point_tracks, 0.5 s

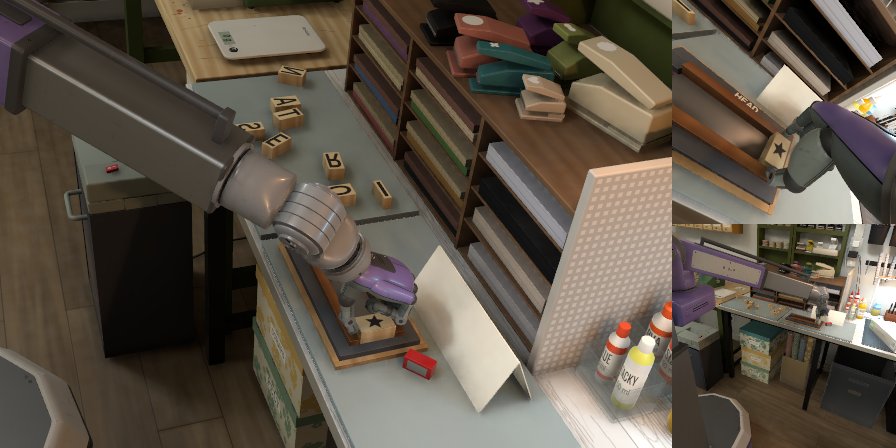R 53 127 1165, -8 79 60, 94 -15 31, 26, tips 15 15 122, 15 78 123, 6 33 76, -8 29 68, -17 31 60. Base. Camera 1613, 8 -78 -61
0: (385.5, 248.9, 1.092)
1: (359.4, 322.3, 1.158)
2: (391.1, 316.0, 1.172)
3: (0.015, 0.015, 0.122)
4: (0.015, 0.078, 0.123)
5: (0.006, 0.033, 0.076)
6: (-0.008, 0.029, 0.068)
7: (-0.017, 0.031, 0.060)
base: (0.000, 0.000, 0.000)

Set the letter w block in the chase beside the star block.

0: (386.7, 239.9, 1.085)
1: (357.9, 314.7, 1.150)
2: (394.8, 307.5, 1.166)
3: (0.014, 0.010, 0.122)
4: (0.015, 0.083, 0.123)
5: (0.006, 0.034, 0.079)
6: (-0.008, 0.030, 0.072)
7: (-0.017, 0.031, 0.065)
